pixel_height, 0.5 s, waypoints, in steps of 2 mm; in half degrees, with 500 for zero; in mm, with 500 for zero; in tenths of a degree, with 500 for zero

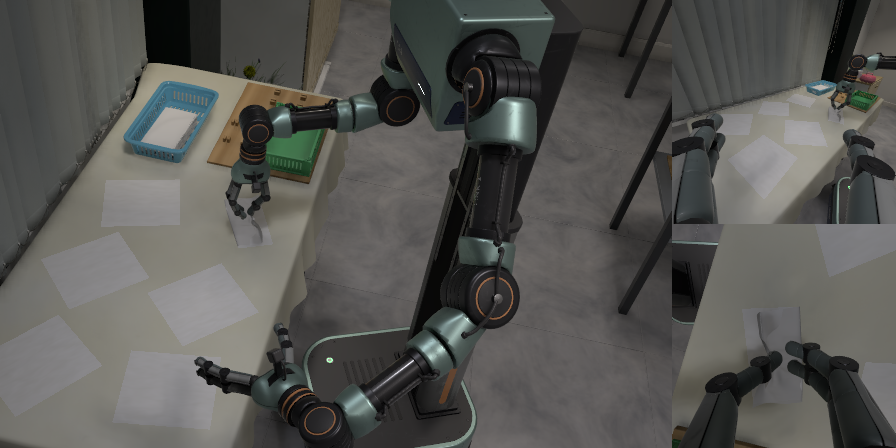R -80 1244 1345, -5 99 -10, -96 -8 -28, 4, tips 0 -10 145, 12 10 146, -12 11 146. L -44 1037 781, -58 23 78, 80 -1 60, 126, tips 0 75 145, 12 -74 147, -12 -74 147. Base. Camera 2064, 7 68 73, 99 -11 0

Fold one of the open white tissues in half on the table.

R245212408500500491499t500500501i500500500m500498501 L242348513500500500500 B499500500
